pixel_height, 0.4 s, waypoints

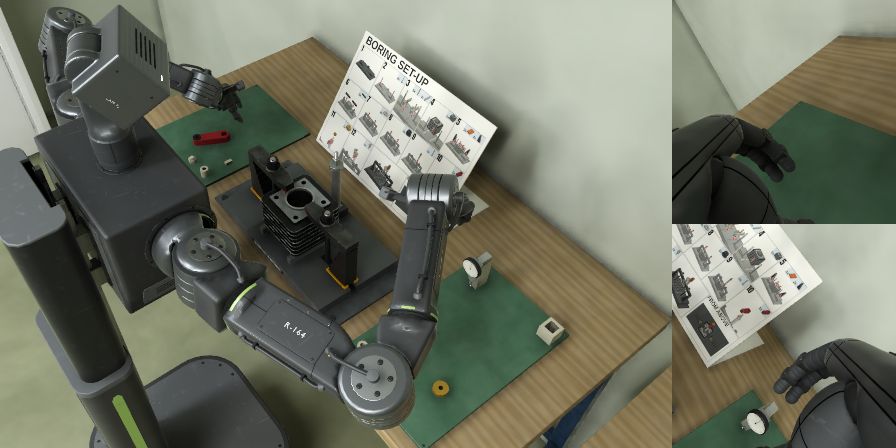R 185 907 769, 0 100 0, 54 0 84, 44, tips 12 11 104, 20 68 106, 5 68 105, -8 33 55, -18 33 50. L -242 1108 1317, 38 92 7, 23 -2 -97, 39, tips 13 -13 104, 20 -65 105, 5 -65 105, -8 -34 55, -18 -32 50. Base. Camera 1162, 0 76 65, 100 0 0

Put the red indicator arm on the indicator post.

R436227259501500499501t500500500i500500500m500500500l500500500 L234111057501500499500t500500500i500500500m500500500r500500499l500500500 B500500500
